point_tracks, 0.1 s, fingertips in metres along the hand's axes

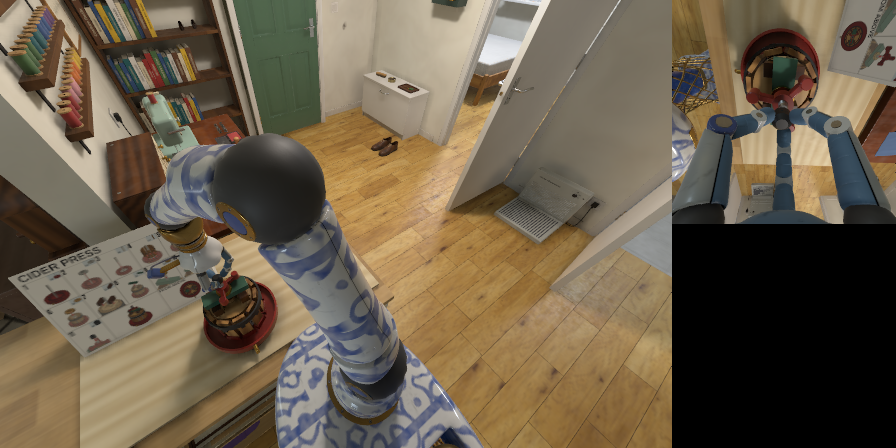R -305 133 641, -4 64 77, -16 -76 63, 18, tips 0 -20 146, 14 8 146, -13 7 146. Base. Camera 856, 0 -66 -75
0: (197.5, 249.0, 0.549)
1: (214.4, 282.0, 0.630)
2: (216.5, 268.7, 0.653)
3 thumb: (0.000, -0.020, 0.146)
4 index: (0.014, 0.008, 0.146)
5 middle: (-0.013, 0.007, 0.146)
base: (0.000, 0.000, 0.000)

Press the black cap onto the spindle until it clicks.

0: (197.6, 252.2, 0.558)
1: (214.9, 281.5, 0.643)
2: (216.2, 273.5, 0.658)
3 thumb: (0.000, -0.008, 0.141)
4 index: (-0.001, -0.001, 0.137)
5 middle: (0.003, -0.002, 0.137)
